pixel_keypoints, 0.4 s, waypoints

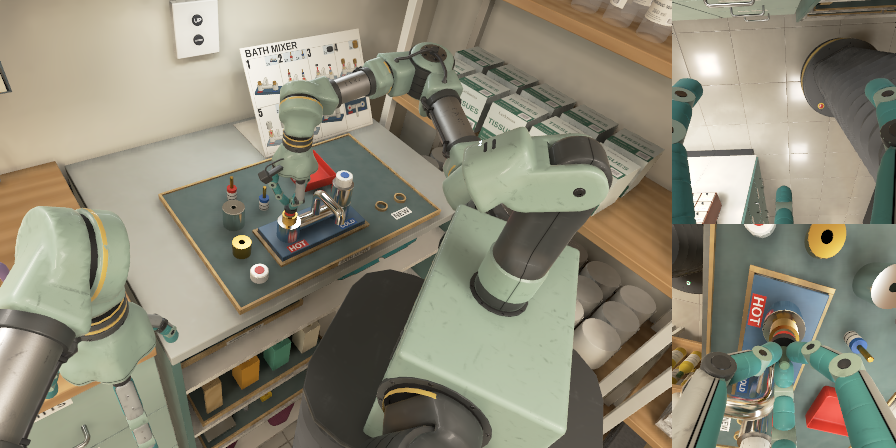R -98 -53 1007, -14 71 69, -38 -69 62, 6, tips 0 -11 147, 10 6 147, -10 5 148. L -251 193 541, -14 71 69, 42 -59 69, 142, tips 0 82 147, 71 -41 147, -71 -41 147. Base. Camera 818, 14 -71 -69

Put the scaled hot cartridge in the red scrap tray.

R459391491458465490453450494t500520486i474485479m526485478 B500500500
